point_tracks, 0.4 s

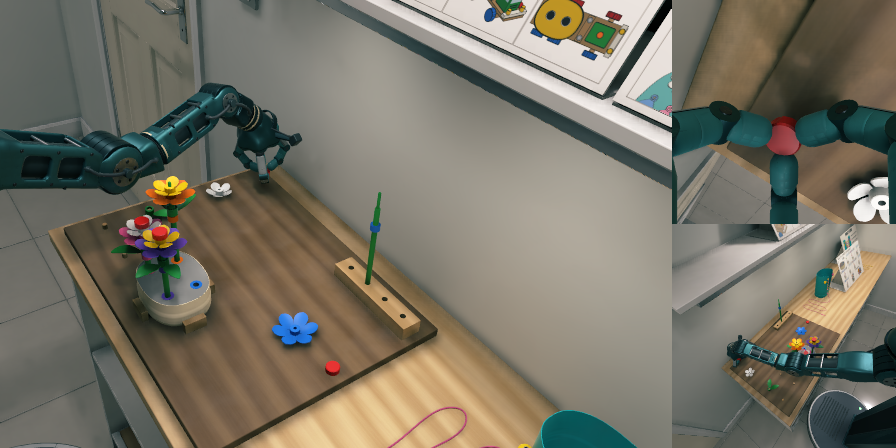R -161 -115 1428, 6 69 72, -79 47 -38, 18, tips 0 -17 136, 15 9 136, -15 9 136. Base. Camera 1634, 7 -79 -61
0: (256.2, 129.9, 1.342)
1: (271.0, 168.4, 1.436)
2: (256.8, 175.8, 1.421)
3: (0.000, -0.017, 0.136)
4: (0.015, 0.009, 0.136)
5: (-0.015, 0.009, 0.136)
base: (0.000, 0.000, 0.000)

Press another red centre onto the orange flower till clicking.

0: (256.2, 127.8, 1.338)
1: (268.2, 167.9, 1.430)
2: (259.5, 172.4, 1.421)
3: (0.000, -0.004, 0.125)
4: (-0.005, -0.002, 0.119)
5: (0.004, -0.002, 0.119)
